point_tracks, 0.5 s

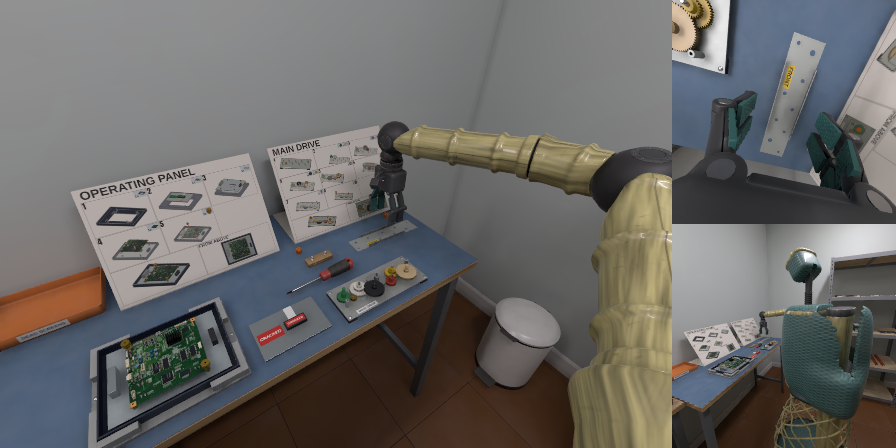R 154 -36 927, 0 82 57, -52 -49 70, 76. Base. Head -20 35. Camera 606, 0 -81 -58
0: (388.9, 175.7, 0.859)
1: (395.4, 218.8, 0.894)
2: (375.5, 204.3, 0.961)
base: (0.000, 0.000, 0.000)
head: (-0.341, 0.619)

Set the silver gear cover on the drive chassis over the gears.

0: (387.7, 183.2, 0.878)
1: (394.1, 225.0, 0.913)
2: (374.7, 210.3, 0.981)
